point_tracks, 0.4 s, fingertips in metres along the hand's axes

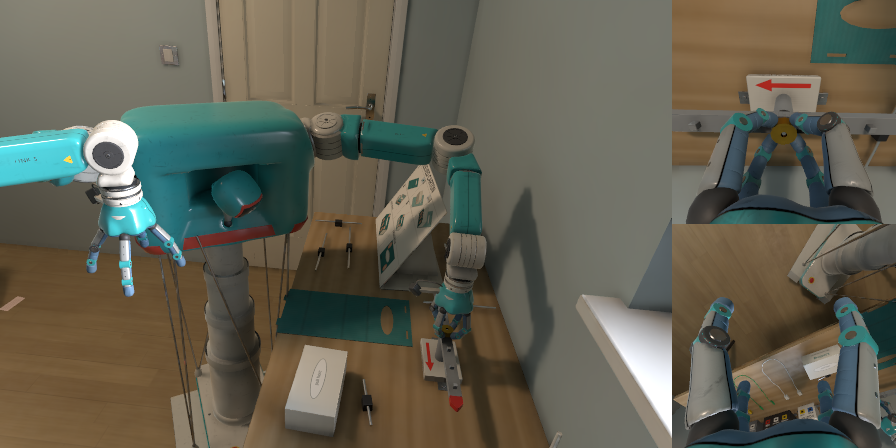R -348 70 764, -5 87 49, 98 -6 20, 126, tips 0 -73 123, 72 0 123, 0 72 123, -72 0 123. L 251 239 987, -5 87 49, -65 -40 65, 22, tips 0 18 123, 18 0 122, 0 -18 122, -18 0 123. Base. Camera 780, 5 -87 -49
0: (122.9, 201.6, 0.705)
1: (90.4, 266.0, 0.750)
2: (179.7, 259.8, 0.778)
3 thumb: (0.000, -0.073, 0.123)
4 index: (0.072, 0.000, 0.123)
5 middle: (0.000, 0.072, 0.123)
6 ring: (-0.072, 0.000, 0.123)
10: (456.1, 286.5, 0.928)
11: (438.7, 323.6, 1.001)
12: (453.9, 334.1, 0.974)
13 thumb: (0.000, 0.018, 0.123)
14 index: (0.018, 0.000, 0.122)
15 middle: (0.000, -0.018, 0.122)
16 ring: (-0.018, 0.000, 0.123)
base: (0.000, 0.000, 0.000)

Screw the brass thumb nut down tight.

0: (122.7, 201.4, 0.705)
1: (90.3, 265.8, 0.750)
2: (179.5, 259.7, 0.778)
10: (455.9, 286.1, 0.928)
11: (442.9, 324.3, 0.998)
12: (448.9, 332.7, 0.976)
13 thumb: (0.000, 0.009, 0.118)
14 index: (0.004, 0.000, 0.116)
15 middle: (0.000, -0.005, 0.116)
16 ring: (-0.003, 0.000, 0.116)
